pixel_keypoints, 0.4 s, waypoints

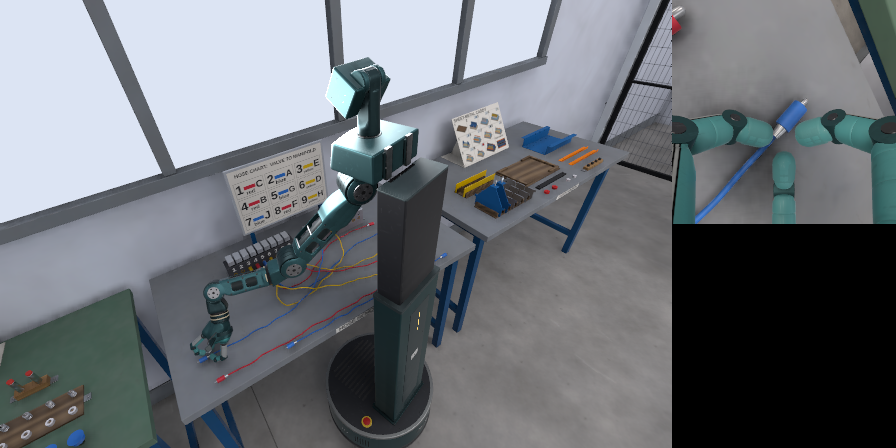R -442 449 1130, -44 83 34, -77 -54 33, 21, tips 0 -19 136, 16 9 136, -16 9 136. Base. Camera 1030, -8 -78 -62

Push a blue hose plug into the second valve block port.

R381661505373702506367694503t500500500i500500499m500500500 B500500500
